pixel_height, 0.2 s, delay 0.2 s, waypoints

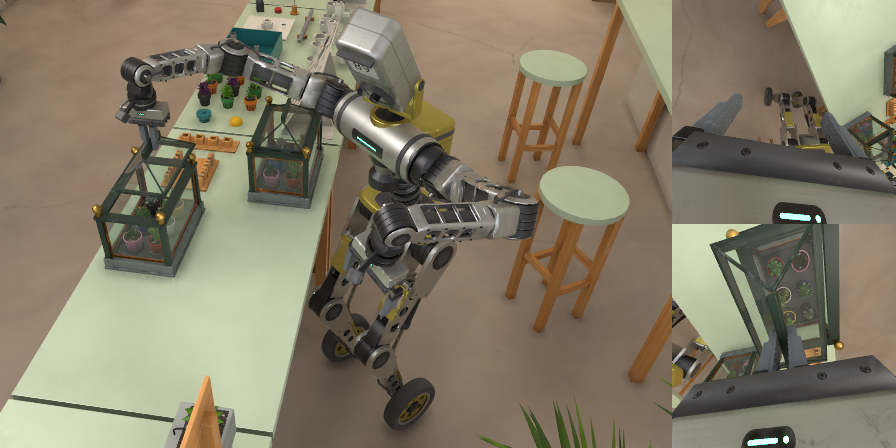R -450 981 1423, 1 100 0, -99 1 16, 12. L 94 933 883, -16 97 20, -59 -26 77, 110. Base. Camera 1315, 2 66 75, 100 -4 0

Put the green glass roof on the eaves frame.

R140151309500500501488 L366286382500500500500 B500500500
